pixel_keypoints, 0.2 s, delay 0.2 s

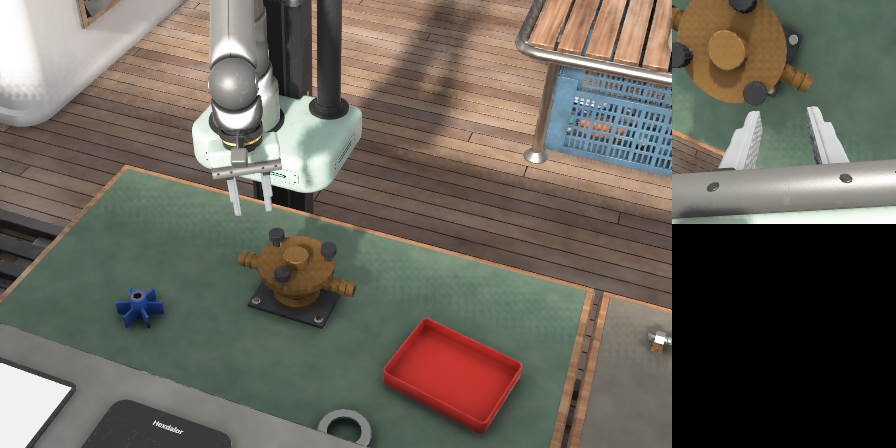R -139 -32 1418, 7 81 59, -99 15 -8, 40. Camera 1081, 1 -75 -66

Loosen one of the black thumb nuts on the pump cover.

R426390497449477501414482501
